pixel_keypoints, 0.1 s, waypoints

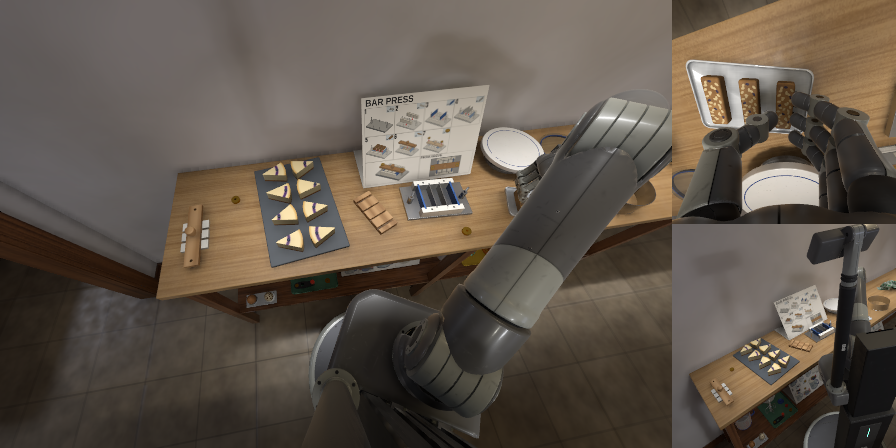R 659 -108 838, 2 47 88, -99 -12 9, 15, tips 0 -20 176, 30 18 178, 0 18 178, -30 18 178. Base. Camera 755, 0 -47 -88

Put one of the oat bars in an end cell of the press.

R714422526695458522681455523t500499500i500501500m500501500r500501500 B500500500
